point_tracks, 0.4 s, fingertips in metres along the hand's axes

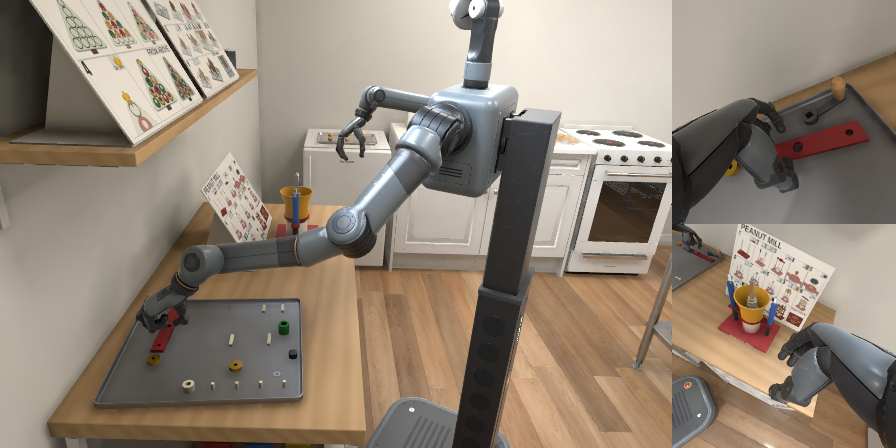R 63 -249 1754, 18 97 13, -98 18 4, 40, tips 17 18 124, 26 75 125, 6 75 124, -15 75 121. L -419 253 1187, -5 85 52, 96 -11 27, 23, tips 17 -19 107, 26 -74 109, 6 -43 75, -13 -40 66. Base. Camera 739, 3 -92 -40
0: (346.4, 120.9, 1.738)
1: (360.6, 152.6, 1.752)
2: (344.3, 155.7, 1.755)
3 thumb: (0.017, 0.018, 0.124)
4 index: (0.026, 0.075, 0.125)
5 middle: (0.006, 0.075, 0.124)
6 ring: (-0.015, 0.075, 0.121)
10: (156.9, 287.7, 1.125)
11: (173.3, 324.7, 1.193)
12: (154.6, 327.7, 1.182)
13 thumb: (0.017, -0.019, 0.107)
14 index: (0.026, -0.074, 0.109)
15 middle: (0.006, -0.043, 0.075)
16 ring: (-0.013, -0.040, 0.066)
base: (0.000, 0.000, 0.000)

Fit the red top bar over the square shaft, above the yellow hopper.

0: (346.5, 120.9, 1.738)
1: (360.6, 152.6, 1.752)
2: (344.3, 155.7, 1.755)
5 middle: (0.006, 0.074, 0.124)
6 ring: (-0.015, 0.076, 0.121)
10: (158.9, 287.6, 1.136)
11: (174.9, 324.3, 1.204)
12: (156.6, 327.2, 1.193)
